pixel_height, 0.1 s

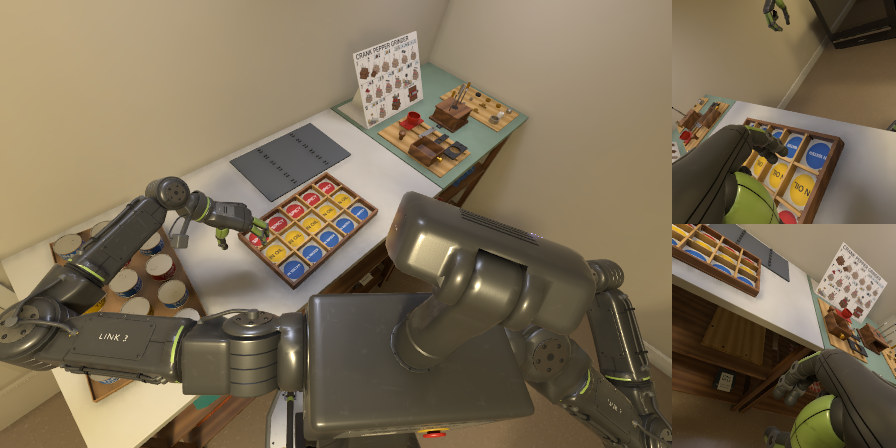R 536 706 404, -6 100 7, -44 -9 89, 28, tips 15 25 124, 24 68 125, 6 69 125, -10 40 66, -22 39 59. L -150 690 438, 12 99 3, -97 12 -21, 82, tips 15 1 125, 24 -95 125, 6 -95 125, -10 -40 66, -22 -39 59. Base. Camera 851, 9 80 60, 99 -12 0

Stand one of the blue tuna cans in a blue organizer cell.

R502271145500500500501t500500500i500500500m500500500r500500500l500500500 L219253143498505504501t500500500i500500500m500500500r500500500l500500500 B500500500
